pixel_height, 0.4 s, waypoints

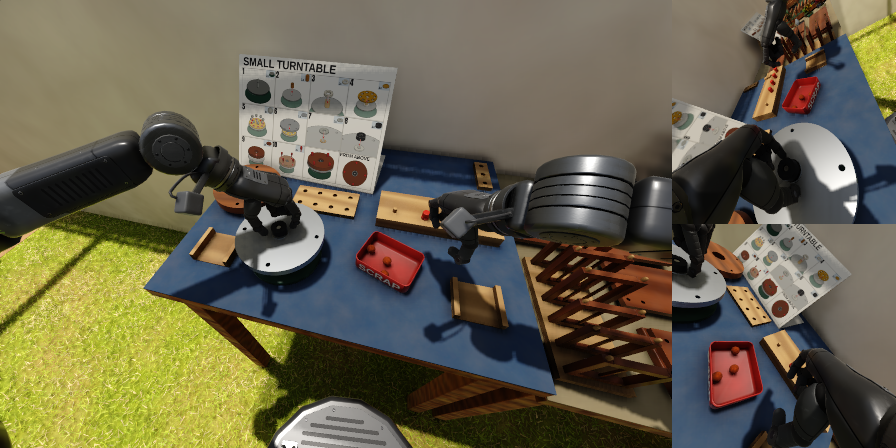R 187 362 268, 0 100 1, -20 -1 98, 29, tips 16 17 107, 16 77 107, 6 44 74, -10 40 66, -22 39 60. L -121 374 316, -1 100 0, -96 -1 -28, 26, tips 16 -19 124, 15 -76 125, 7 -43 69, -10 -41 61, -22 -40 54. Base. Head 6 40. Camera 465, -1 76 65, 100 2 0

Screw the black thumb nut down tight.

R442240103500500500501t500499500i500500500m500500500r500500500l500500500 L278226091500411500499t499500500i500502500m500500505r500500503l501501505 B500500500
